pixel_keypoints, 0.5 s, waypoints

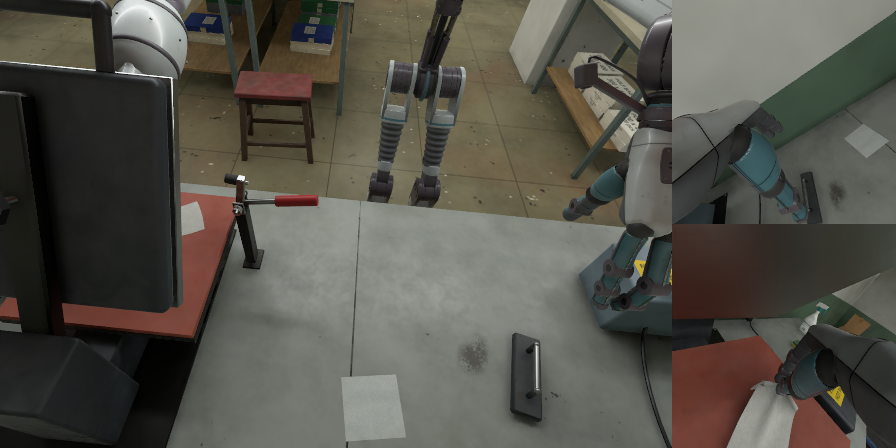R -514 1 735, -20 72 67, -87 18 -46, 0, tips 21 51 154, 30 64 155, 7 62 155. L 348 37 494, -6 62 78, 8 -78 63, 119, tips 22 14 152, 30 -130 154, 6 -130 154. Camera 1574, 6 -62 -78

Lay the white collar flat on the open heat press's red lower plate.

R211454500233519500220522499t503531487i499483492m500491494 L818447499
